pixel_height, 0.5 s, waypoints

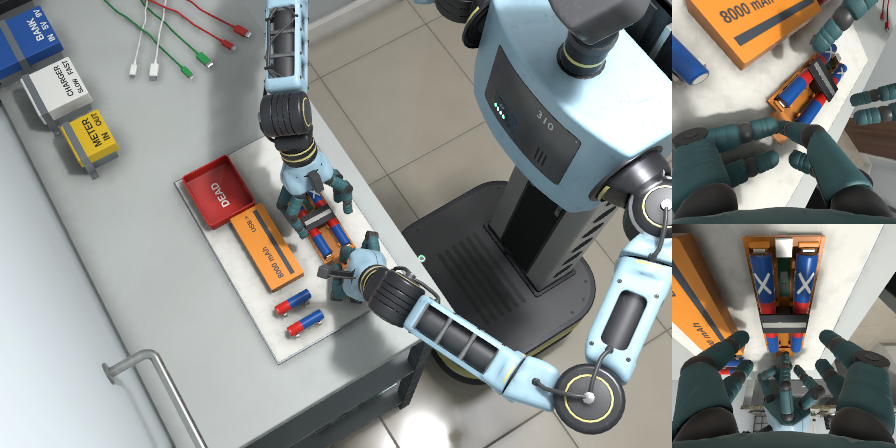R -39 1273 562, 22 91 -37, 86 0 51, 73, tips 19 -44 131, 19 45 131, -19 45 131, -19 -44 131. L 5 1313 492, -34 75 57, 23 -52 82, 0, tips 1 -1 132, 19 -13 106, -19 -12 106, -19 12 105. Base. Camera 1340, -1 92 39, 100 1 0

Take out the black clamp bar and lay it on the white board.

R320220042500501500480t500507499i500492499m500492499r500508499 L344260017499500499500t501494497i500500500m500500500r500500500 B500500500
